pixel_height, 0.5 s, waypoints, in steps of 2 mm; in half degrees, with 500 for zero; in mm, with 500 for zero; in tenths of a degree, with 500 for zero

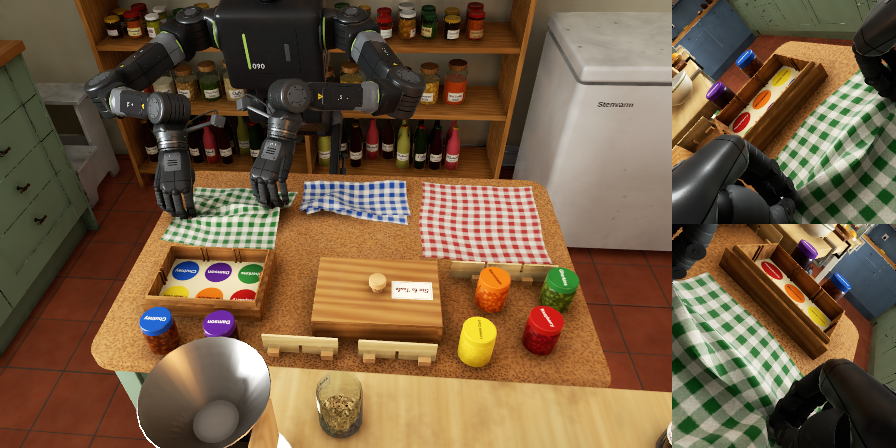R -347 716 879, 0 100 -1, 11 -1 -99, 0, tips 15 51 120, 22 56 125, 4 55 124, -13 52 121, -28 54 109. L -165 679 862, 0 100 -1, 38 1 92, 0, tips 16 -49 119, 22 -53 125, 4 -52 124, -13 -48 122, -28 -50 109. Base. Camera 1590, -2 66 75, 100 3 0

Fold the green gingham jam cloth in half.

R188202447501498500500t504516491i498485494m500495498r500500500l500500500 L269198456500500500501t502485492i498515493m500505497r500499500l500499500 B500500500
